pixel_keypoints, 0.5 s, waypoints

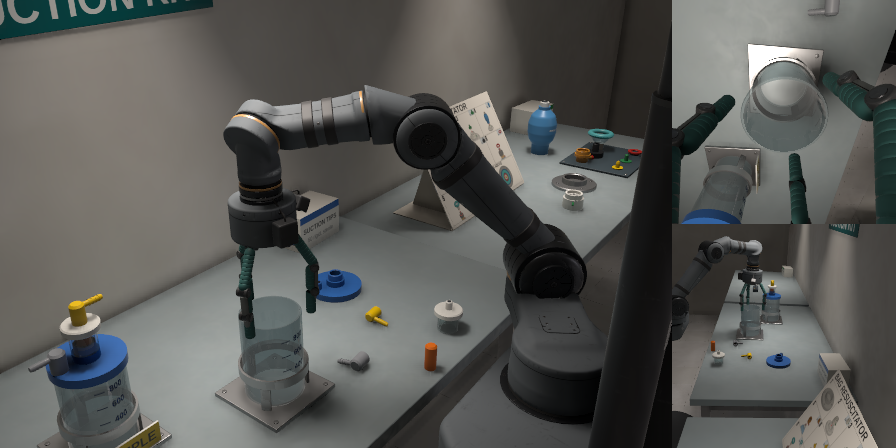R -104 141 1079, 3 91 41, 99 -8 11, 114. Camera 740, -2 -91 -42

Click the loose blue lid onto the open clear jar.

R451472537425561553473572533
